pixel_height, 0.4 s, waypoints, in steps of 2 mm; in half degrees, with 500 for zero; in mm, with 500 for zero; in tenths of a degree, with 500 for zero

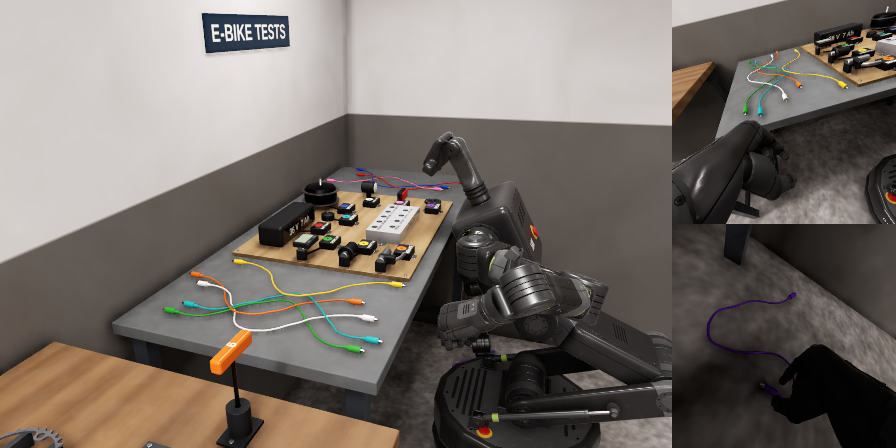R 580 1378 1786, -11 98 -15, 64 19 74, 8, tips 15 30 125, 15 63 125, 7 44 74, -9 40 66, -21 39 59. L 231 577 875, 12 91 41, 96 0 -28, 10, tips 15 -29 125, 15 -64 126, 6 -44 74, -10 -40 66, -21 -39 60. Base. Camera 1421, -1 35 94, 100 2 0

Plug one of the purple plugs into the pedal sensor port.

R481383010498500501501t500500500i500500500m500499499r500500500l500499499 L458337422500500500501t500500500i499500500m500500500l501500500 B500500500
